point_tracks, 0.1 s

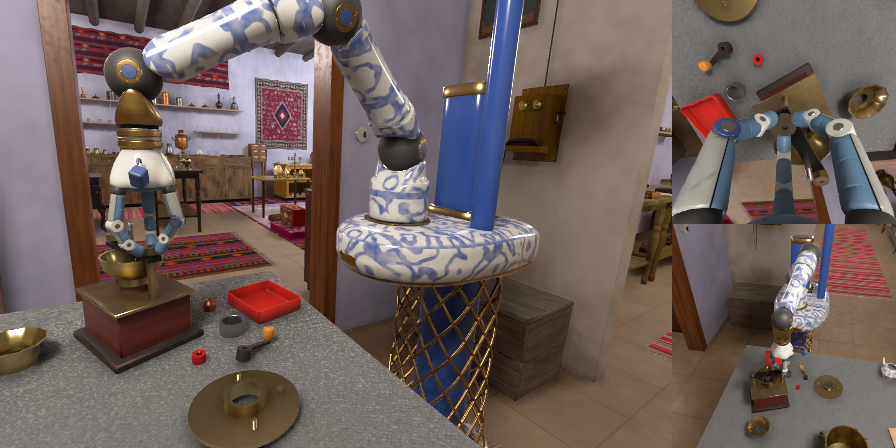R -295 33 564, -2 98 21, -100 -4 9, 20, tips 0 -17 146, 15 9 146, -17 10 146. Base. Camera 1140, 4 -98 -22
0: (142.1, 167.6, 0.539)
1: (161.2, 244.6, 0.563)
2: (137.3, 243.4, 0.566)
3: (0.000, -0.017, 0.146)
4: (0.015, 0.009, 0.146)
5: (-0.017, 0.010, 0.146)
base: (0.000, 0.000, 0.000)

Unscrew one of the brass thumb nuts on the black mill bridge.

0: (142.7, 166.9, 0.539)
1: (158.6, 242.7, 0.570)
2: (140.7, 244.1, 0.560)
3: (0.000, -0.002, 0.139)
4: (-0.004, -0.003, 0.134)
5: (0.004, -0.001, 0.135)
